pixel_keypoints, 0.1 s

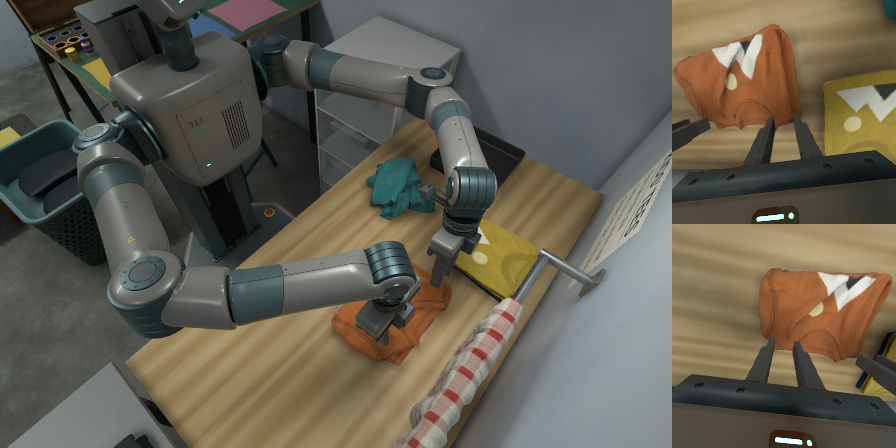R 111 220 751, 13 59 80, 66 -65 38, 34. L 237 117 823, 0 69 72, 66 -54 52, 34. Base. Camera 1608, 0 -57 -82

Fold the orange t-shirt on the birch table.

R552628496545678497561648497 L614524499609566500597588500 B500500500
